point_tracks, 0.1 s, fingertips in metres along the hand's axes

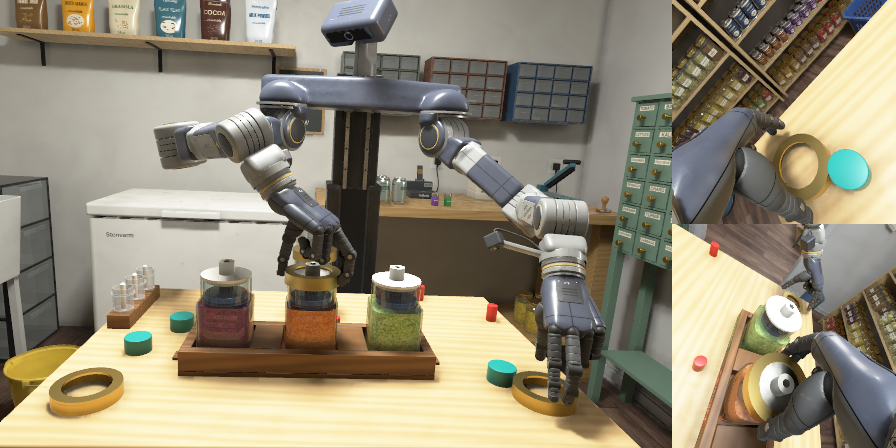R -36 76 724, -5 98 21, 97 10 -22, 86, tips 15 -5 124, 24 97 126, 6 95 125, -10 40 66, -21 39 60. L 311 215 663, -5 98 20, 20 -18 96, 96, tips 15 12 123, 24 -106 124, 6 -106 125, -10 -40 66, -21 -40 59. Base. Camera 1187, 5 -98 -19
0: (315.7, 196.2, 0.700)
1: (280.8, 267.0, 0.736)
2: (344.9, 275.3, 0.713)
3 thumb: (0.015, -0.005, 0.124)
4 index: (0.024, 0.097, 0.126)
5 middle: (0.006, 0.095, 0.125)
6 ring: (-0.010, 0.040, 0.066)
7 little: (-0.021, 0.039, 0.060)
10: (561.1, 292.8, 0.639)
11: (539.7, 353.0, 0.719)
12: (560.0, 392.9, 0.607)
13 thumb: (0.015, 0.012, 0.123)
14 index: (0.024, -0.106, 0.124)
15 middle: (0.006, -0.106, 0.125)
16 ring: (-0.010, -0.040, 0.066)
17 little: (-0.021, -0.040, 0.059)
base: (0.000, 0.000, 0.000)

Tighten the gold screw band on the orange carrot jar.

0: (314.6, 195.9, 0.700)
1: (289.9, 265.2, 0.748)
2: (334.6, 276.6, 0.702)
3 thumb: (0.016, 0.028, 0.124)
4 index: (0.023, 0.080, 0.127)
5 middle: (0.006, 0.081, 0.124)
6 ring: (-0.010, 0.040, 0.063)
7 little: (-0.021, 0.039, 0.058)
10: (560.8, 292.6, 0.639)
11: (539.4, 352.8, 0.719)
12: (559.7, 392.6, 0.607)
14 index: (0.024, -0.105, 0.124)
